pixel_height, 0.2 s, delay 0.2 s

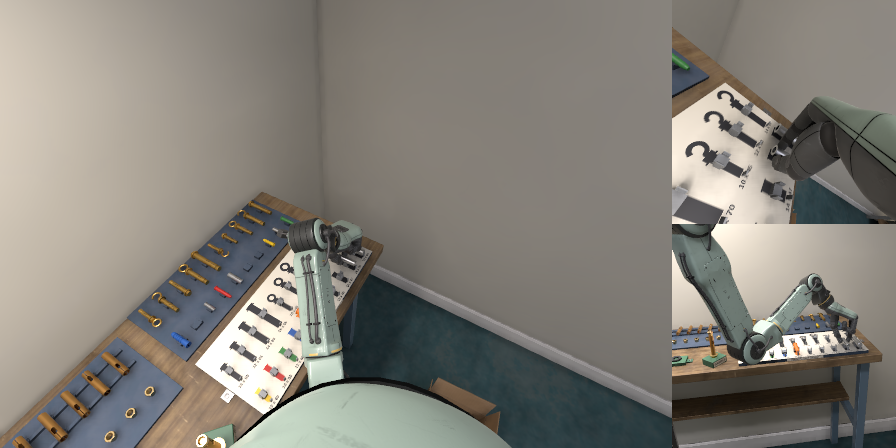R 18 746 526, 11 99 -1, 55 -5 84, 4, tips 19 39 148, 21 69 151, 8 54 76, -13 51 68. Base. Camera 790, 0 76 65, 100 0 0

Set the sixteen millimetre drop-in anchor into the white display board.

R342256040500500500501t500498499i500502499m500500501r500499500
